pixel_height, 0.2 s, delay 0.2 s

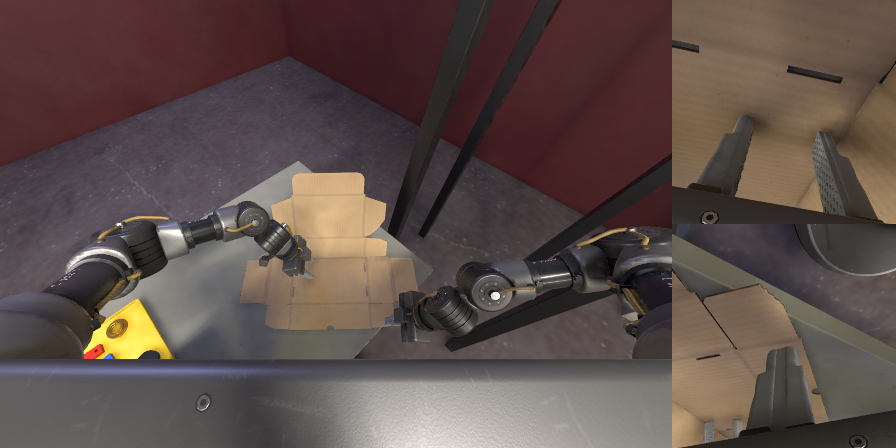R 144 697 159, -41 91 11, -6 10 -99, 0. L -85 747 335, 38 93 0, 0 0 100, 45. Base. Head 0 56. Camera 765, 0 83 56, 100 0 0

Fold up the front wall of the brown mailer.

R360326057491496464500 L309269006500501501501 B500500500
